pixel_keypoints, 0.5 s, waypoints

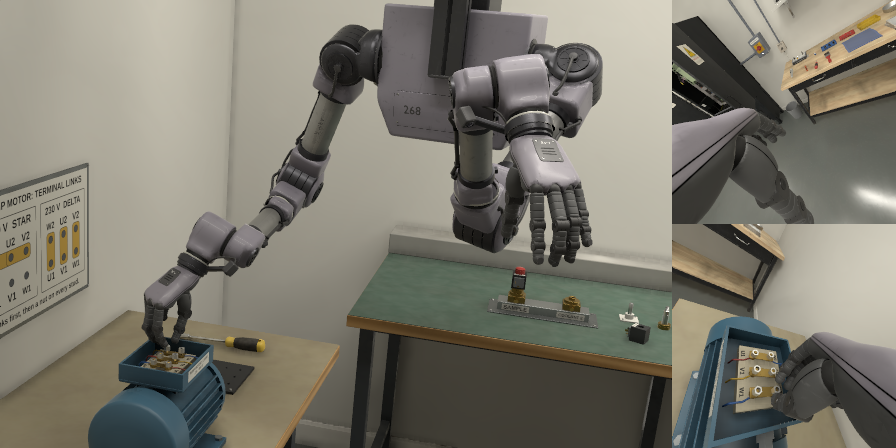R -327 224 1635, -8 96 27, -73 13 -67, 13, tips 15 33 124, 22 61 125, 5 61 125, -11 40 66, -27 38 59. L 249 23 1096, -7 96 26, -24 -27 93, 96, tips 15 12 123, 26 -105 124, 5 -106 125, -16 -106 122, -40 -102 103. Base. Camera 883, 7 -96 -26

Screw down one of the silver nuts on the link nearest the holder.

R333582501331662505331674496t500500500i500500500m500500500r500500500l500500500 L700390500669507500708544500 B500500500
